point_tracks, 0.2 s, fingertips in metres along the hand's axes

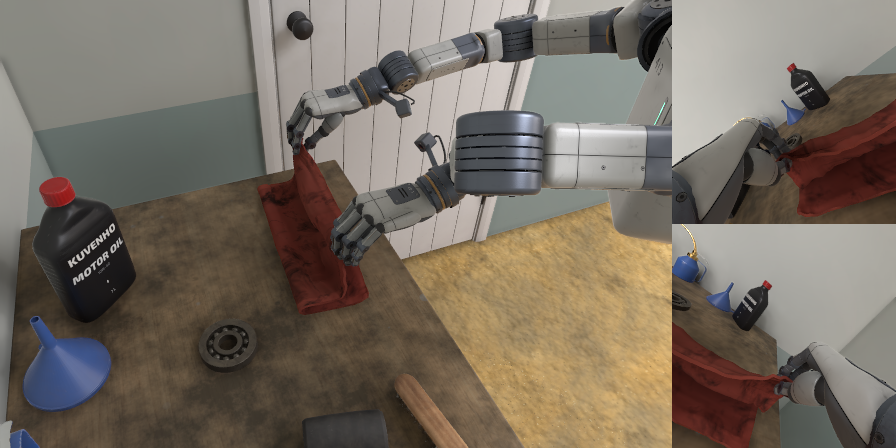R -62 -143 987, -48 74 48, -83 -20 -52, 0, tips 16 44 125, 22 59 126, 3 55 126, -13 48 122, -28 50 109. L 22 37 802, -48 75 45, 80 17 57, 3, tips 15 -47 122, 21 -66 125, 4 -65 124, -13 -62 121, -28 -64 109. Camera 661, 0 -74 -67
0: (332.3, 91.9, 0.930)
1: (306.4, 148.3, 0.992)
2: (297.2, 145.3, 0.981)
3 thumb: (0.016, 0.044, 0.125)
4 index: (0.022, 0.059, 0.126)
5 middle: (0.003, 0.055, 0.126)
6 ring: (-0.013, 0.048, 0.122)
7 little: (-0.028, 0.050, 0.109)
10: (390.9, 185.5, 0.748)
11: (355.3, 248.5, 0.808)
12: (343.4, 246.3, 0.795)
13 thumb: (0.015, -0.047, 0.122)
14 index: (0.021, -0.066, 0.125)
15 middle: (0.004, -0.065, 0.124)
16 ring: (-0.013, -0.062, 0.121)
17 little: (-0.028, -0.064, 0.109)

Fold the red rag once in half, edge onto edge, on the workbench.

0: (325.4, 80.6, 0.906)
1: (299.2, 138.9, 0.968)
2: (289.7, 135.8, 0.958)
3 thumb: (0.018, 0.072, 0.112)
4 index: (0.020, 0.042, 0.119)
5 middle: (0.004, 0.046, 0.122)
10: (380.6, 177.0, 0.724)
11: (343.7, 242.2, 0.785)
12: (332.9, 240.1, 0.773)
13 thumb: (0.018, -0.065, 0.113)
14 index: (0.021, -0.053, 0.121)
15 middle: (0.004, -0.060, 0.123)
